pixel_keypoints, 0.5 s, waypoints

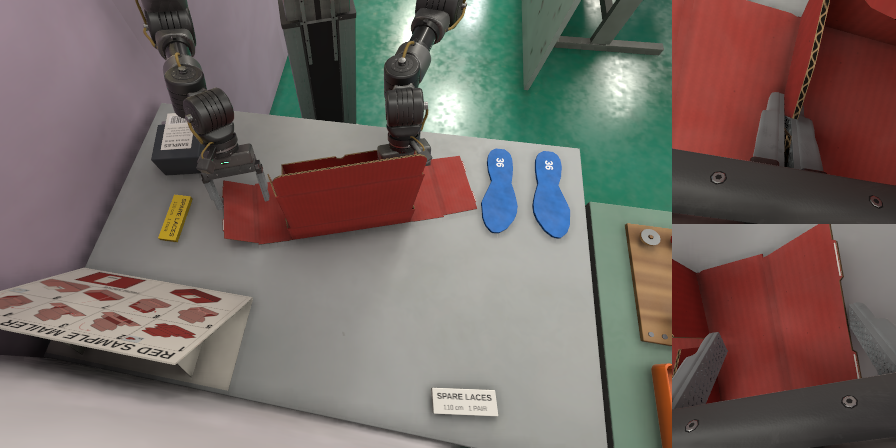R -216 -57 831, 16 79 59, -98 18 2, 100. L 163 -81 874, 11 76 64, -99 16 -2, 3. Base. Camera 798, -6 -40 -92

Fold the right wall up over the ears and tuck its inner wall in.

R388413554427472550383485550 L565388513562453512569452512 B500500500
